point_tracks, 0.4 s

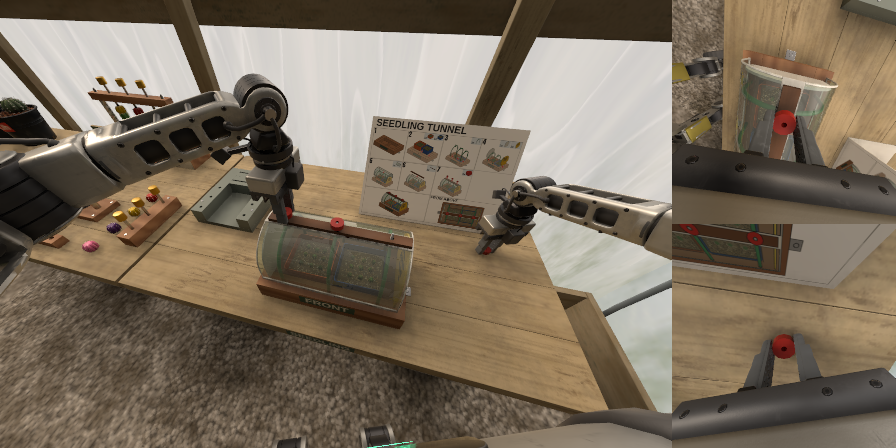R 428 71 640, 1 68 73, 99 -10 8, 26. L -104 -24 462, 0 68 73, 25 -71 66, 25. Base. Head -6 47. Camera 532, 0 -68 -73
0: (508.6, 218.7, 0.552)
1: (477.5, 248.8, 0.638)
2: (492.5, 247.0, 0.641)
10: (272.9, 159.6, 0.374)
11: (288.8, 204.0, 0.477)
12: (280.1, 218.8, 0.447)
base: (0.000, 0.000, 0.000)
head: (-0.104, 0.820)

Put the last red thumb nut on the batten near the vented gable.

0: (513.2, 211.7, 0.533)
1: (485.0, 243.2, 0.620)
2: (491.6, 242.3, 0.622)
10: (272.8, 159.6, 0.374)
11: (286.5, 207.9, 0.469)
12: (282.6, 214.5, 0.456)
head: (-0.106, 0.820)
